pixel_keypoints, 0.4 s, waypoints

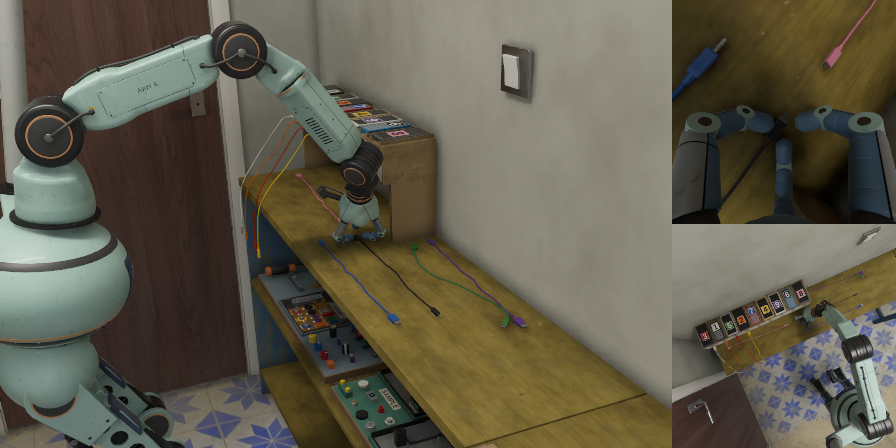R 50 26 1790, -2 60 80, 80 -48 37, 26, tips 0 -21 132, 19 11 133, -18 10 132. Base. Camera 1460, -5 -93 -37

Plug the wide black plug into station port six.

R522470500514521502525511499t500507501i493496499m506496500 B500499500
